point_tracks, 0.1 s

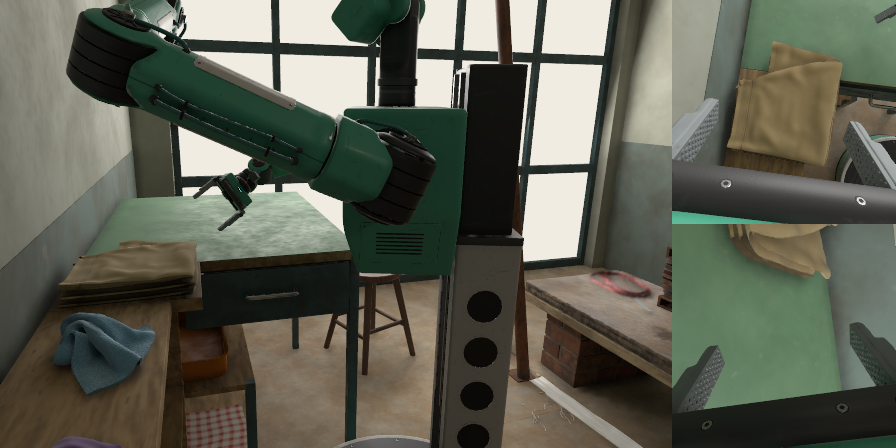R -372 -37 1455, -65 63 -43, -51 -78 -36, 110. L -404 -253 1062, -33 73 60, 94 16 32, 110. Base. Camera 1225, 1 -97 -25
0: (238.8, 186.3, 1.506)
1: (222.1, 227.6, 1.478)
2: (195.4, 192.9, 1.431)
10: (153.3, 53.5, 0.990)
11: (178.6, 112.4, 1.083)
12: (115.1, 98.5, 1.041)
base: (0.000, 0.000, 0.000)

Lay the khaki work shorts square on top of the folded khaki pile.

done
